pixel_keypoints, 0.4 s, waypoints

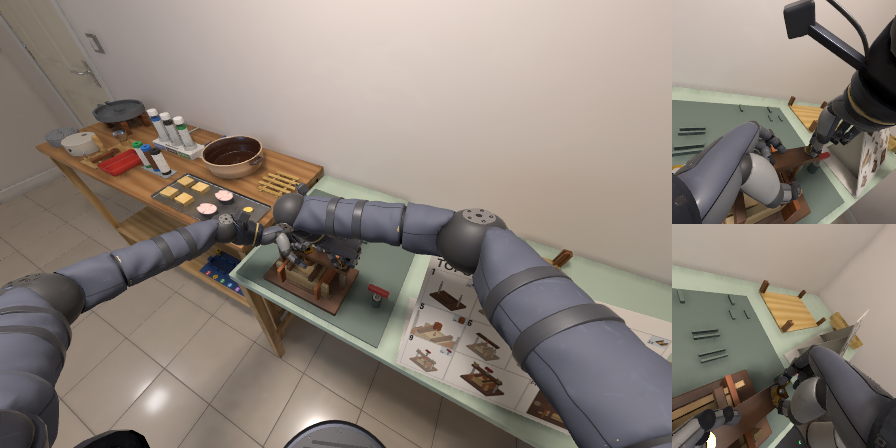R 18 91 651, 0 68 73, 99 -8 7, 7, tips 7 30 124, 16 62 125, 6 44 72, -10 41 64, -21 40 57. L -65 82 664, 70 72 4, -59 60 -54, 30, tips 15 -16 125, 15 -77 125, 7 -44 74, -8 -41 66, -27 -37 61. Base. Camera 1515, 0 -69 -72

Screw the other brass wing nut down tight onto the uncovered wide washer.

R507504502499556494513548508t509491501i498511501m500500502r500500501l500499502 L443498506469556502479540496t500500500i500500500m500500500r501501501l493497503 B500500500
